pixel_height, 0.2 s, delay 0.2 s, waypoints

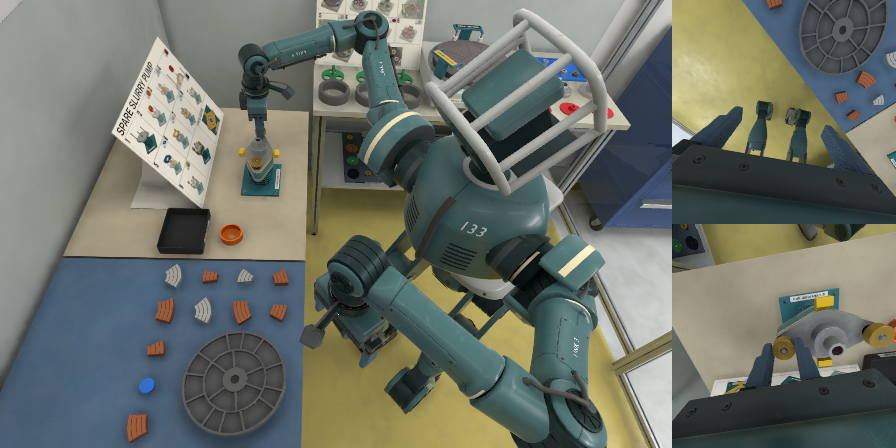R -154 748 903, 1 100 1, 11 1 -99, 29. L 61 642 272, 0 100 0, -61 0 79, 110. Base. Camera 889, 6 79 61, 100 -8 0

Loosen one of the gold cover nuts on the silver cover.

R260128142499388500471 L342330247 B500500500
